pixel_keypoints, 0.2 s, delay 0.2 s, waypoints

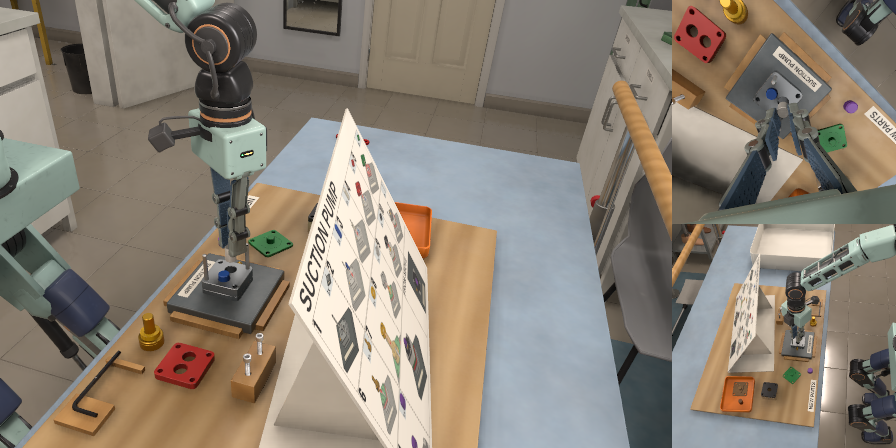R -147 19 794, -6 83 55, -62 -46 63, 15. Base. Camera 569, 6 -84 -54

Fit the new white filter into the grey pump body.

R392416506401533508391519502 B500500500
